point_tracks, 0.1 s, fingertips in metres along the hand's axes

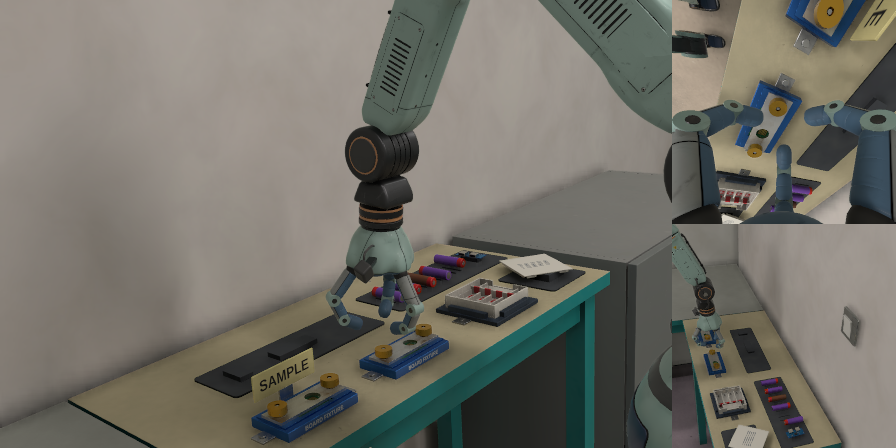R 61 143 1106, 0 95 31, -69 -22 69, 48, tips 0 -32 132, 28 15 133, -28 16 133. Base. Camera 485, -8 -97 -25
0: (379.4, 244.4, 1.069)
1: (395.9, 332.4, 1.082)
2: (360.9, 317.3, 1.129)
3 thumb: (0.000, -0.032, 0.132)
4 index: (0.028, 0.015, 0.133)
5 middle: (-0.028, 0.016, 0.133)
base: (0.000, 0.000, 0.000)

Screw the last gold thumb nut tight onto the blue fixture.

0: (383.7, 220.8, 1.055)
1: (388.9, 309.2, 1.080)
2: (354.7, 288.7, 1.124)
3 thumb: (0.000, -0.031, 0.132)
4 index: (0.028, 0.016, 0.133)
